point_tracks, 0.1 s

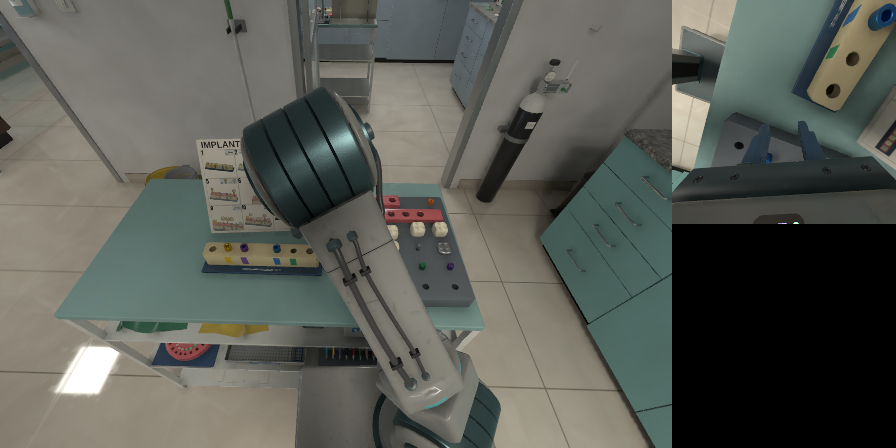R -7 87 766, 0 67 75, -47 -66 59, 37. Base. Camera 736, 0 -66 -75
0: (332.1, 226.0, 0.677)
1: (337.3, 263.0, 0.749)
2: (327.5, 247.8, 0.783)
base: (0.000, 0.000, 0.000)

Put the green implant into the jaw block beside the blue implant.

0: (354.4, 231.1, 0.666)
1: (361.1, 265.7, 0.743)
2: (343.5, 255.1, 0.766)
